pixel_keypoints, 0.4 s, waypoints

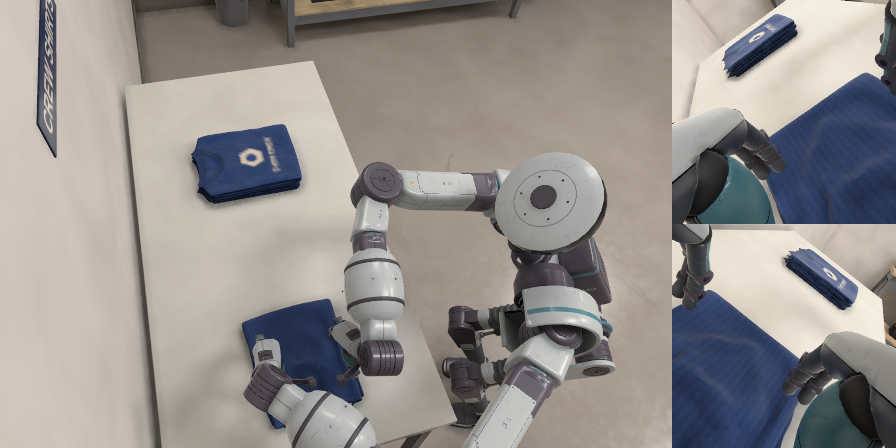R 22 351 1467, -6 57 82, -43 -76 50, 101, tips 21 -3 153, 30 118 155, 6 118 154. L -169 386 1429, -6 57 82, 25 80 -54, 101, tips 22 3 154, 29 -117 155, 6 -120 155. Base. Camera 1509, 6 -57 -82

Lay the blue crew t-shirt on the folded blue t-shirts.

R506638512512694511496644508t500507500i500493500m500492500 L428670511434728510427672507t500493499i500508499m500508500 B500500500
